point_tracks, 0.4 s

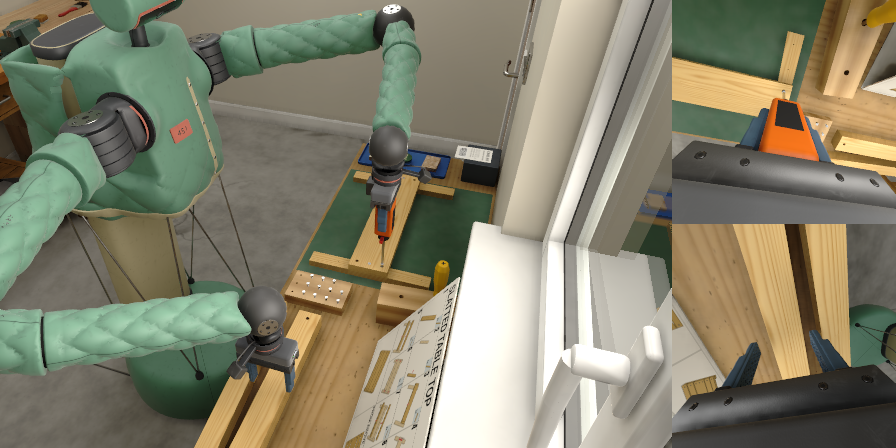R -130 314 1075, 0 77 64, -95 -20 25, 69. L 118 -9 1287, 2 77 64, -32 61 -73, 42. Base. Camera 1009, 0 -77 -64
0: (265.2, 341.1, 0.999)
1: (290.9, 384.6, 1.064)
2: (250.3, 372.7, 1.086)
10: (386.0, 178.4, 1.210)
11: (380.6, 227.2, 1.264)
12: (387.0, 211.8, 1.309)
base: (0.000, 0.000, 0.000)

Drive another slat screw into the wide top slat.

0: (265.2, 341.2, 0.999)
1: (290.9, 384.6, 1.064)
2: (250.3, 372.7, 1.086)
10: (386.0, 182.0, 1.218)
11: (381.0, 229.1, 1.275)
12: (386.4, 216.1, 1.313)
